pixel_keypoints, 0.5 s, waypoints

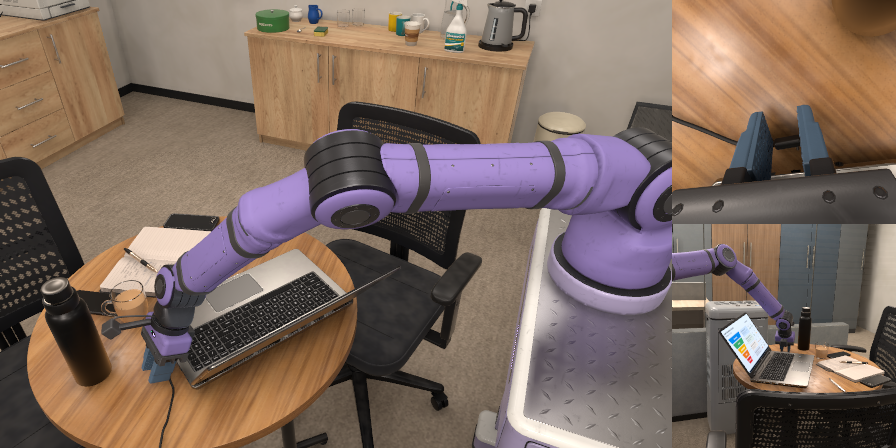R -341 276 955, -35 88 32, -60 -47 65, 26. Camera 805, 0 -81 -58

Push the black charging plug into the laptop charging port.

R333644498322732500314711496
